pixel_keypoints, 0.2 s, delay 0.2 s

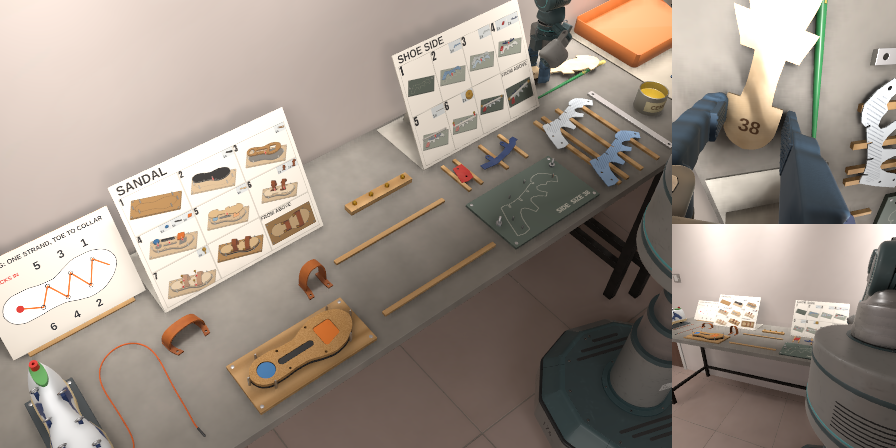R 586 -415 2153, 7 75 66, 29 62 -73, 66. Base. Camera 1354, 0 -66 -75

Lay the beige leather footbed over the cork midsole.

R710221498697268500714292497 B500500500
